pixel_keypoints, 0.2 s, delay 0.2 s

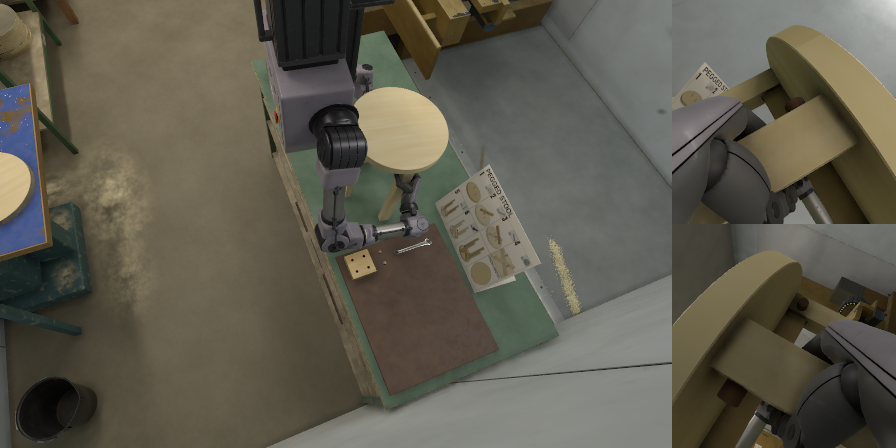R 218 -201 1394, -64 -77 -1, 74 -62 27, 0, tips 14 37 120, 21 57 123, 5 45 120, -11 50 121, -31 60 109. L 166 -394 1475, -24 74 -63, -97 -24 8, 0, tips 13 -37 120, 21 -56 122, 5 -46 120, -11 -53 122, -31 -59 108. Base. Camera 2409, 5 -40 -92

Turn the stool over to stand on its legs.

R580454502556417502560412502t504521492i499485494m500500500r500499499l500499500 L547316502538342503544343503t503484495i499513495m500501499r499500500l503502500 B500500500
